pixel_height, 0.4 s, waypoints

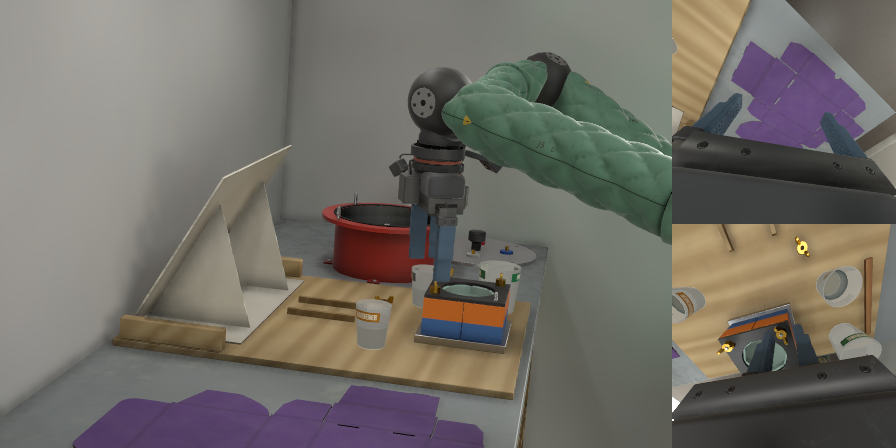R 204 432 1894, 0 100 0, 26 0 97, 28. L 144 341 1427, 0 100 0, 19 0 -98, 110. Base. Camera 576, 1 21 98, 100 -7 0

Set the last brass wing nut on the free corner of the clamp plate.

R400244133499465501503 L427260233
